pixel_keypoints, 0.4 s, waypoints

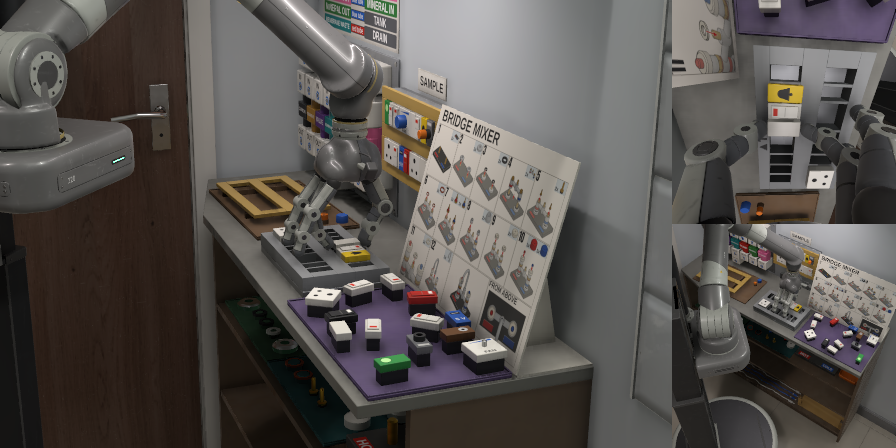R 17 20 1834, -3 96 29, -94 7 -32, 44, tips 0 -35 175, 30 95 176, 0 33 178, -30 95 176. Base. Camera 633, 0 -95 -30

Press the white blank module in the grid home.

R502396494510499492473497490t500500500i500517491m500502500r500517490 B500500500
